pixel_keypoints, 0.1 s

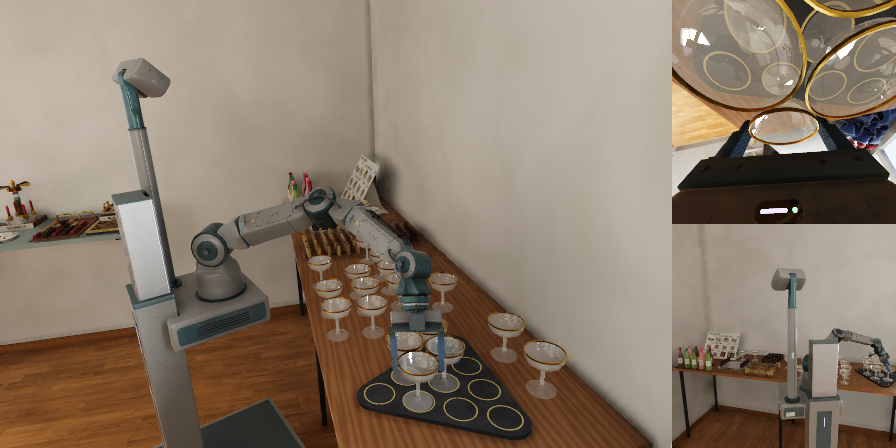R 183 315 983, 2 98 -21, 99 -4 -9, 90. Base. Camera 729, -6 -95 -31

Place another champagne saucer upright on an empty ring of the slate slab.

R578627500558709499603709500 B500500500
